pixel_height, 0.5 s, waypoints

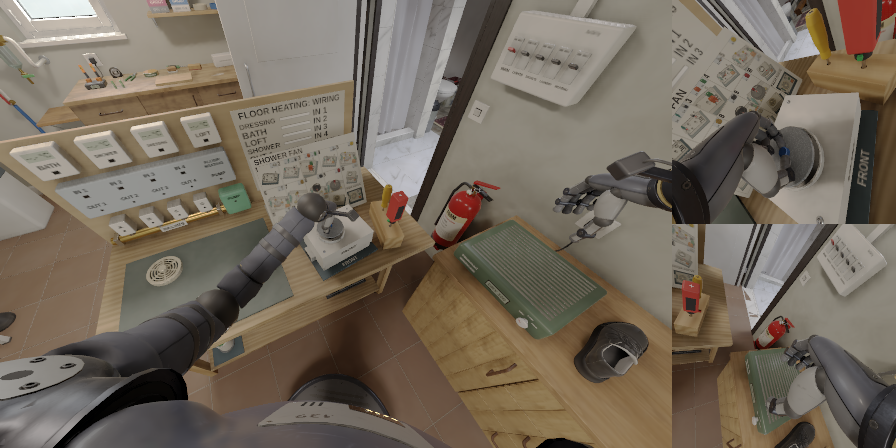R 455 330 284, -1 100 0, 27 0 96, 61, tips 16 9 124, 21 85 125, 4 85 125, -13 85 122, -27 87 109. L -22 592 485, 0 100 0, -22 0 -98, 4, tips 17 -32 107, 19 -59 108, 6 -44 67, -10 -42 60, -21 -41 54. Base. Head 8 50. Camera 718, 0 77 64, 100 0 0

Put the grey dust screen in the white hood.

R569220388500499500501t500500500r500500500l500499500 L329228112500500500497t501499499i501504498m500500499r500500499l500500500 B500500500 E497500
